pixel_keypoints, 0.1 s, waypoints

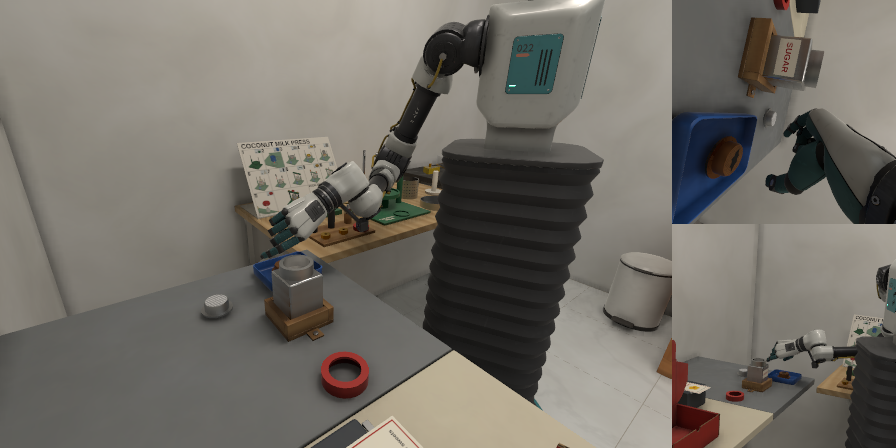R -136 48 714, -81 50 30, -13 35 -93, 44, tips 15 7 124, 15 87 125, 6 44 73, -10 40 64, -22 39 56. Camera 387, 1 -94 -35

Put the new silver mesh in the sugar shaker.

R475487473433523466425544453t500501500i500500500m500500500r500500501l500500501
